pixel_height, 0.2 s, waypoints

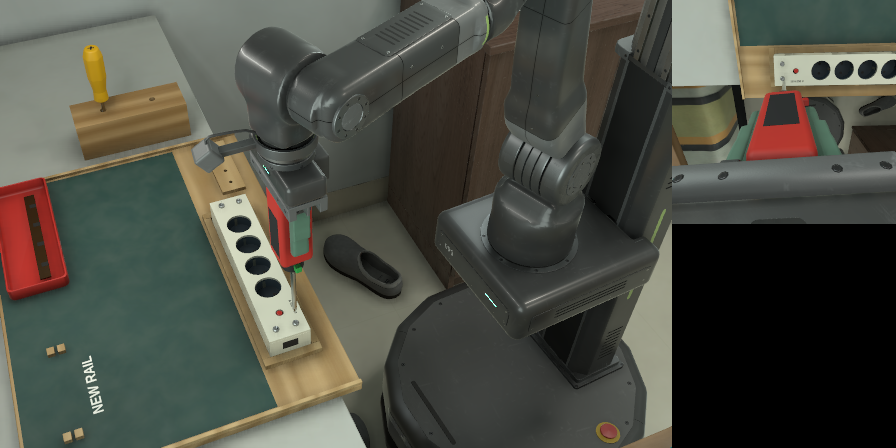R -52 681 666, 0 100 0, -44 0 90, 42. Camera 910, 0 71 71, 100 0 0

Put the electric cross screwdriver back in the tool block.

R278209242500504500490
